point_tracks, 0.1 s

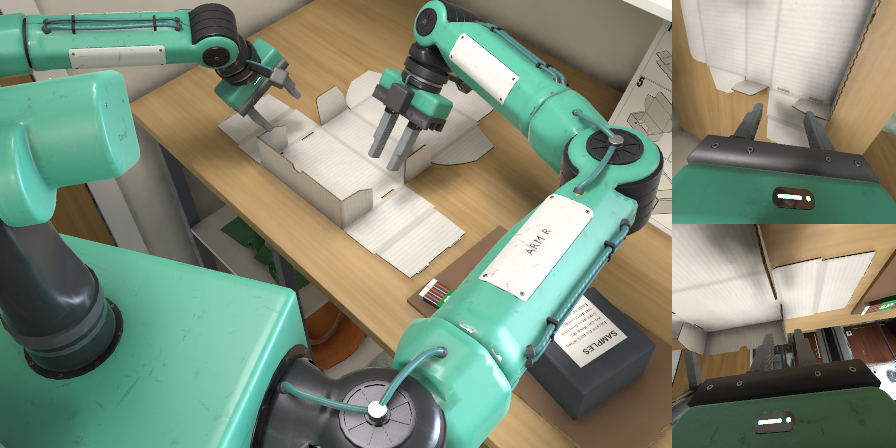R 76 -104 1149, -39 84 37, 65 54 -53, 31. L -95 -195 1257, 39 37 84, -65 76 -3, 61. Base. Camera 909, -9 -65 -76
0: (418.6, 84.4, 1.104)
1: (373.3, 147.4, 1.162)
2: (396.1, 163.7, 1.136)
10: (242.7, 68.2, 1.156)
11: (262.6, 125.4, 1.255)
12: (294.0, 88.8, 1.258)
base: (0.000, 0.000, 0.000)

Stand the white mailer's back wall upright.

0: (441.3, 68.0, 1.119)
1: (395.7, 131.1, 1.177)
2: (418.7, 146.7, 1.151)
10: (243.6, 70.7, 1.160)
11: (263.5, 127.4, 1.259)
12: (294.9, 90.7, 1.262)
